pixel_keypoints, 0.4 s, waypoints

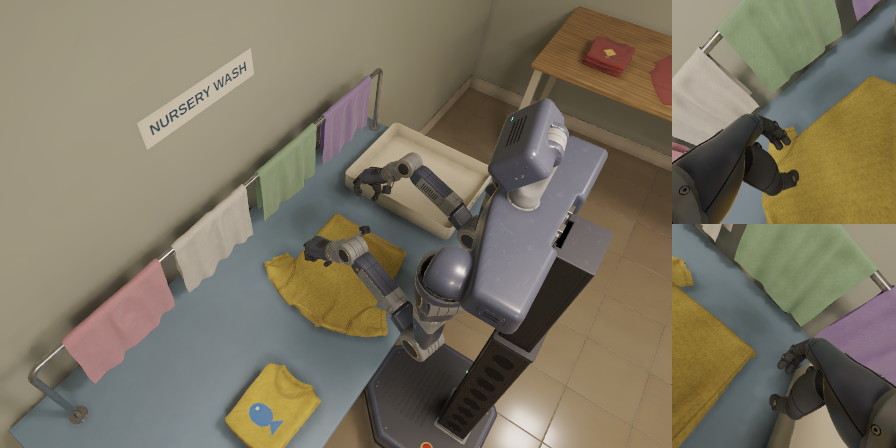R 109 -104 1730, -9 59 81, -88 -42 21, 39, tips 15 20 124, 24 74 125, 6 74 125, -10 40 66, -21 39 59. L -53 110 1558, -11 55 83, 75 59 -29, 39, tips 15 -20 124, 24 -74 126, 6 -74 125, -10 -40 66, -21 -39 59. Base. Camera 2218, 3 -61 -79

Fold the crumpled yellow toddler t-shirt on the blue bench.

R497438515509479503493469514t500500500i500500500m500500500r500500500l501500500 L436508543449550533433535538t500500500i500500500m500500500r500500500l500500500 B500500500
